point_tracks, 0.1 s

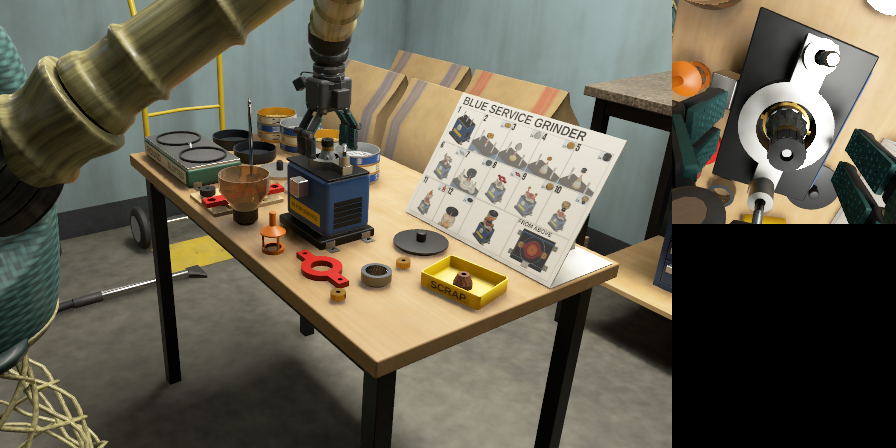R -17 -157 1370, -2 91 41, 79 -24 57, 96. Base. Camera 611, 2 -91 -41
0: (327.6, 89.5, 1.321)
1: (304.1, 152.1, 1.337)
2: (348.4, 142.4, 1.403)
base: (0.000, 0.000, 0.000)

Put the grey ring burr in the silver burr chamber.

0: (333.8, 71.0, 1.278)
1: (314.6, 136.6, 1.291)
2: (349.9, 126.1, 1.363)
